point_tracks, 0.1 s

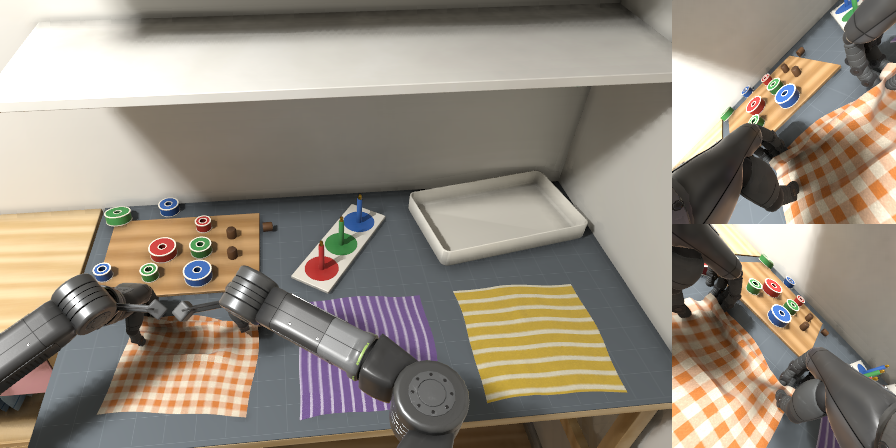R -172 190 1032, 0 75 66, -27 -63 72, 4, tips 16 44 121, 20 57 124, 4 68 124, -12 61 121, -28 90 109. L -358 196 1037, -1 74 67, -7 67 -74, 40, tips 15 -21 124, 21 -75 125, 4 -77 125, -12 -76 122, -28 -77 109. Base. Camera 855, 1 -74 -67
0: (235.0, 280.8, 0.952)
1: (243.8, 329.5, 1.023)
2: (242.0, 319.8, 1.040)
3: (0.016, 0.044, 0.121)
4: (0.020, 0.057, 0.124)
5: (0.004, 0.068, 0.124)
6: (-0.012, 0.061, 0.121)
7: (-0.028, 0.090, 0.109)
10: (129.2, 284.8, 0.957)
11: (139.2, 340.6, 1.015)
12: (149.7, 314.8, 1.059)
13: (0.015, -0.021, 0.124)
14: (0.021, -0.075, 0.125)
15: (0.004, -0.077, 0.125)
16: (-0.012, -0.076, 0.122)
17: (-0.028, -0.077, 0.109)
base: (0.000, 0.000, 0.000)

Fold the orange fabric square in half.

0: (235.0, 280.7, 0.953)
1: (243.8, 328.6, 1.025)
2: (242.2, 320.4, 1.039)
3: (0.016, 0.046, 0.120)
4: (0.020, 0.052, 0.123)
6: (-0.012, 0.061, 0.122)
10: (129.5, 286.2, 0.959)
11: (141.1, 338.1, 1.023)
12: (148.7, 319.5, 1.056)
13: (0.016, -0.032, 0.122)
14: (0.021, -0.069, 0.125)
15: (0.004, -0.070, 0.125)
16: (-0.012, -0.070, 0.122)
17: (-0.028, -0.072, 0.109)
